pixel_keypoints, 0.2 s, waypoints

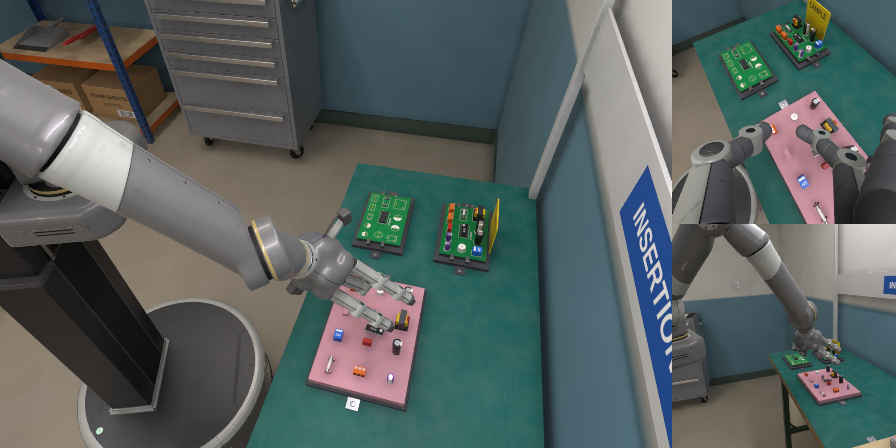R 32 84 836, 49 16 86, 66 58 -48, 32, tips 0 -29 176, 30 124 157, 0 26 178, -30 124 157. Camera 811, -4 -69 -73

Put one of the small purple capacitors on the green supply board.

R489566495513560496533587491t500500500i500500500m500501501r500500500
